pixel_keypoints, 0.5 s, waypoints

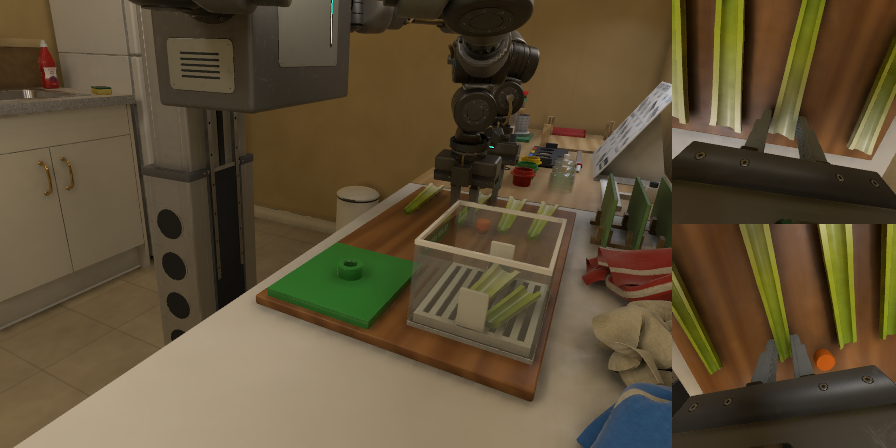R 247 -18 876, 4 88 47, 86 20 -47, 20. L 333 -67 1013, -10 97 24, -86 -21 47, 35. Base. Camera 318, 3 -93 -35

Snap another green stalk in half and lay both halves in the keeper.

R632376479619464479636469482 L658356483637436481659441485 B500500500
